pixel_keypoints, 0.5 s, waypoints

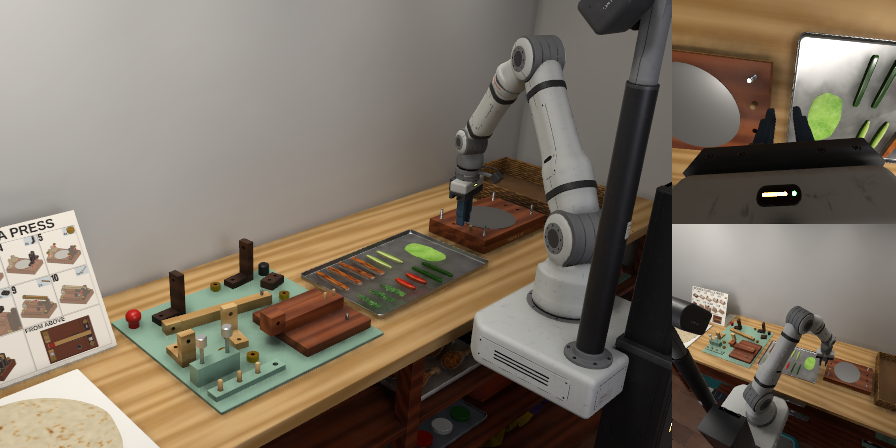R 350 -13 2065, -3 92 40, -58 31 -75, 25. Base. Camera 890, 4 -92 -40

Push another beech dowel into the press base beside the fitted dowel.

R592454423592515427583524423 B500500500
